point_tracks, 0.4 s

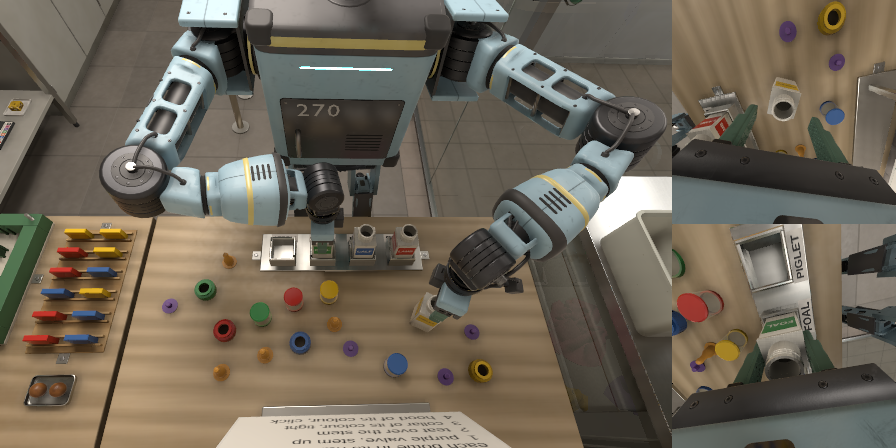R -33 33 849, -4 49 87, -2 -87 49, 50. L 214 152 724, -3 48 88, -41 79 -45, 72. Base. Camera 863, 4 -48 -88
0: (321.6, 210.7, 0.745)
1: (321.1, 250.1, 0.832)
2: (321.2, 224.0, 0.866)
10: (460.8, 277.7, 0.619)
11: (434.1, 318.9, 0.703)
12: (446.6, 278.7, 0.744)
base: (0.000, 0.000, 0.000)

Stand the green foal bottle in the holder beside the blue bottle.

0: (321.3, 211.8, 0.749)
1: (321.0, 249.7, 0.838)
2: (321.0, 225.8, 0.869)
